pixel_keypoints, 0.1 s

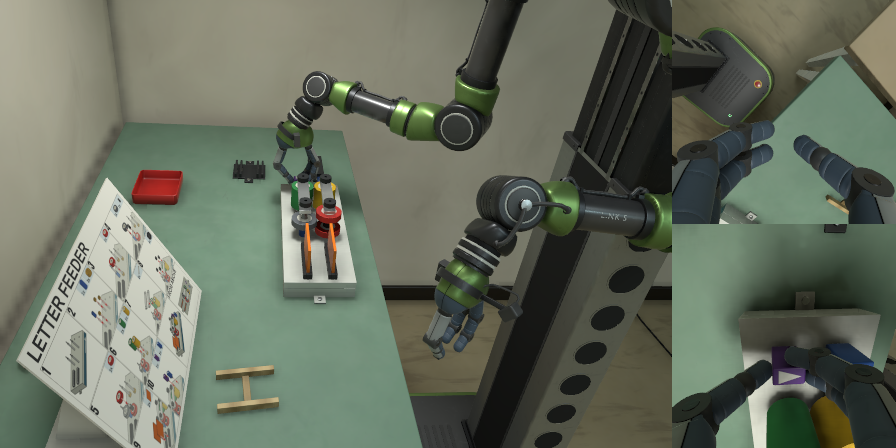R -97 -118 1412, 2 85 52, 98 -11 15, 18, tips 0 -18 144, 12 9 144, -12 25 147. L 166 180 832, -9 83 55, -72 33 -61, 17, tips 0 17 145, 12 -17 147, -12 -16 146. Base. Camera 773, 9 -83 -55

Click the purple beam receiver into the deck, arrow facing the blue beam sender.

R458362500451431500470427501t500493500i500513501m500506499 L626585500601687498617668502t500500500i500500500m500500500 B500500500
